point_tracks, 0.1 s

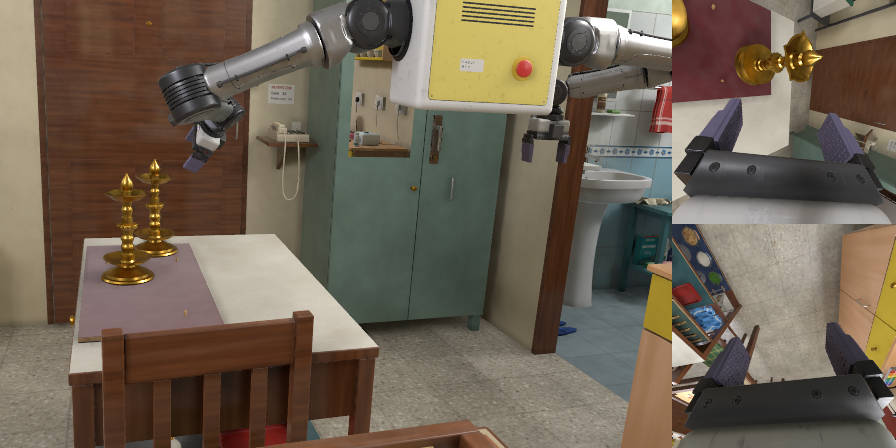R 561 -178 1762, -6 97 23, 97 0 26, 94. L -378 -189 1726, -60 54 59, -8 -77 63, 94. Base. Camera 560, 6 -97 -23
0: (549.5, 111.7, 1.734)
1: (524.5, 156.2, 1.747)
2: (561.9, 157.2, 1.777)
10: (214.0, 122.4, 1.655)
11: (193.0, 136.5, 1.762)
12: (190.7, 166.9, 1.690)
base: (0.000, 0.000, 0.000)

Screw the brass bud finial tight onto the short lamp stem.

done
